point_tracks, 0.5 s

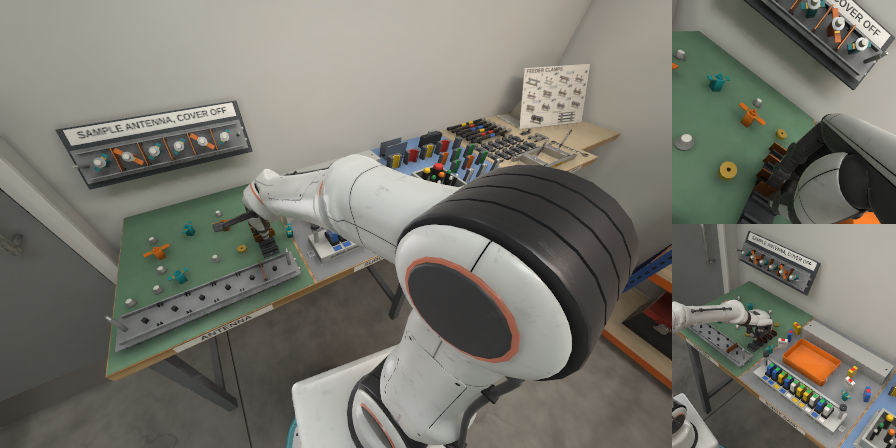R -219 25 751, -4 65 76, -47 -69 56, 0, tips 21 57 176, 34 76 178, 9 77 177, -14 58 83, -30 58 75. Base. Camera 611, 0 -70 -71
0: (254.7, 203.4, 0.660)
1: (263.9, 233.6, 0.746)
2: (261.9, 229.0, 0.757)
3: (0.021, 0.057, 0.176)
4: (0.034, 0.076, 0.178)
5: (0.009, 0.077, 0.177)
6: (-0.014, 0.058, 0.083)
7: (-0.030, 0.058, 0.075)
base: (0.000, 0.000, 0.000)

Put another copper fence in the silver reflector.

0: (251.7, 198.4, 0.638)
1: (261.4, 230.3, 0.724)
2: (258.8, 225.7, 0.734)
3: (0.022, 0.066, 0.174)
4: (0.033, 0.071, 0.177)
5: (0.008, 0.074, 0.176)
6: (-0.015, 0.060, 0.080)
7: (-0.030, 0.059, 0.072)
